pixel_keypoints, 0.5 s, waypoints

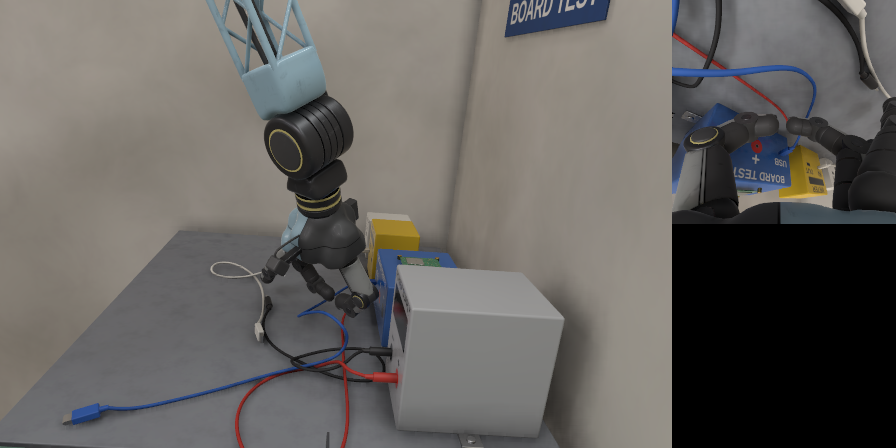R -2 118 781, 11 81 58, -73 -33 60, 8, tips 0 -18 156, 30 122 159, 0 13 157, -30 123 159. Camera 378, 7 -95 -29

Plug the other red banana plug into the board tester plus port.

R498543532515639527501623532t500499501i500503497m500505503r500502498
